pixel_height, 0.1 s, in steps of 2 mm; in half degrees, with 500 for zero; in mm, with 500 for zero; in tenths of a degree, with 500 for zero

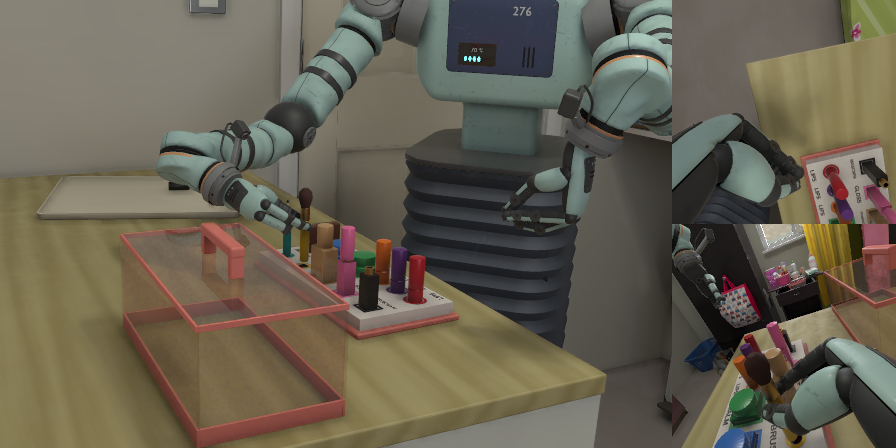R -36 307 1092, 88 44 17, 15 8 -98, 3, tips 12 27 104, 14 49 105, 5 36 58. L 216 238 914, -79 47 40, -42 -88 21, 0, tips 10 -34 103, 18 -38 104, 3 -42 105. Base. Camera 1195, 1 27 96, 100 -4 0

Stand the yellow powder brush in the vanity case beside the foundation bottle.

R301224443500500500497t501504499i500497499m500500501 L511214478500500500500t501497499i501498500m500501499 B500500500
